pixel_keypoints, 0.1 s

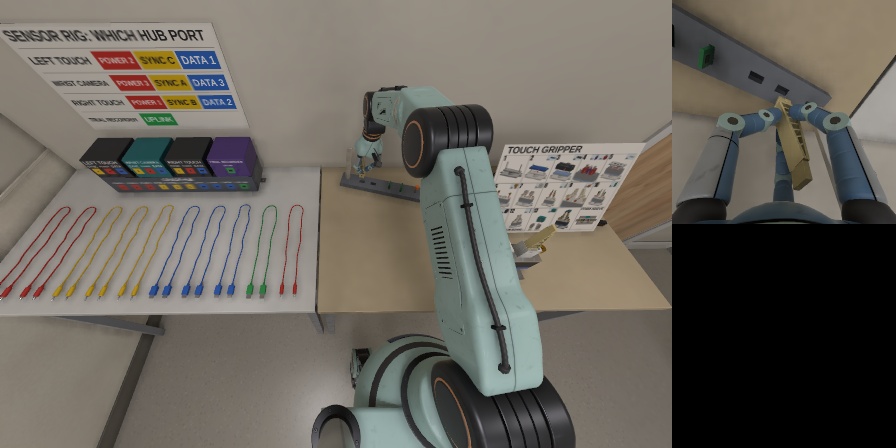R 104 -212 853, -5 46 89, -96 -27 8, 14, tips 0 -11 145, 14 7 146, -16 8 146. Base. Head 0 58. Camera 705, 0 -53 -85

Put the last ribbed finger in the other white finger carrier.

R533364456530404462525402462t500503499i486496493m514498494 B500500500
